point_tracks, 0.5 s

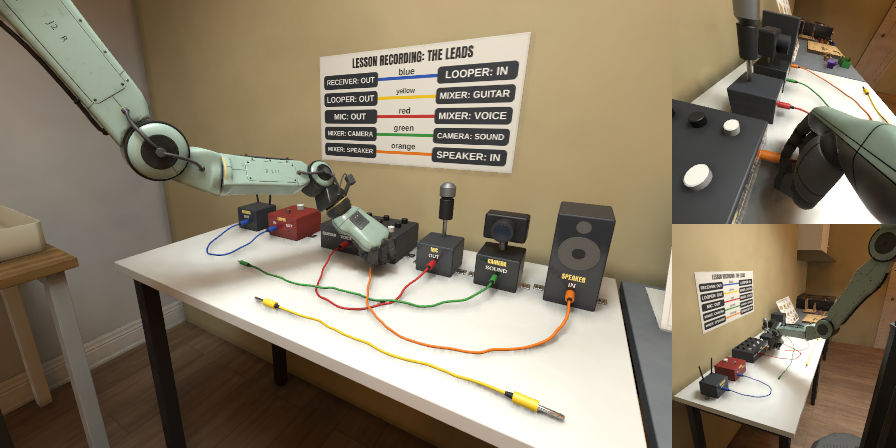R 105 95 898, 21 77 60, 74 28 -62, 0, tips 21 46 127, 25 64 130, 8 53 77, -14 50 69. Base. Camera 375, -1 -96 -30
0: (369.0, 224.0, 0.826)
1: (373.1, 258.9, 0.904)
2: (379.4, 261.6, 0.892)
3: (0.021, 0.046, 0.127)
4: (0.025, 0.064, 0.130)
5: (0.008, 0.053, 0.077)
6: (-0.014, 0.050, 0.069)
base: (0.000, 0.000, 0.000)

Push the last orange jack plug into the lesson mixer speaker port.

0: (367.4, 219.4, 0.817)
1: (367.8, 253.4, 0.903)
2: (381.8, 259.1, 0.876)
3: (0.022, 0.027, 0.130)
4: (0.022, 0.086, 0.130)
5: (0.008, 0.053, 0.088)
6: (-0.014, 0.049, 0.080)
base: (0.001, 0.000, 0.002)
